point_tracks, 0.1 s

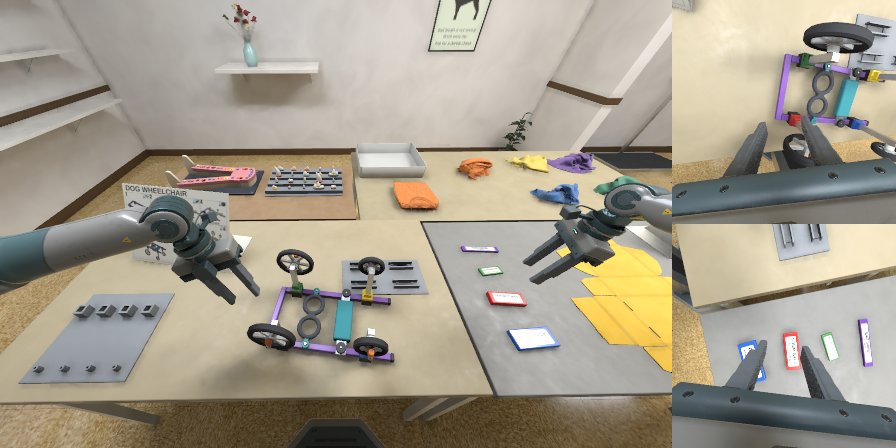R 563 132 639, -23 69 69, 32 -61 72, 56. L -238 180 575, 27 74 62, 95 -32 -3, 56. Base. Head 0 43. Camera 711, 0 -73 -68
0: (572.3, 242.7, 0.557)
1: (536.7, 280.0, 0.611)
2: (528.2, 259.5, 0.667)
10: (214.0, 264.2, 0.501)
11: (256.3, 288.6, 0.574)
12: (228.5, 297.9, 0.576)
base: (0.000, 0.000, 0.000)
head: (-0.002, 0.747)

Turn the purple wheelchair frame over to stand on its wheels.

0: (553.3, 262.5, 0.553)
1: (512.3, 295.6, 0.603)
2: (504.0, 273.8, 0.660)
10: (215.4, 263.9, 0.549)
11: (260.9, 280.4, 0.617)
12: (238.5, 298.1, 0.612)
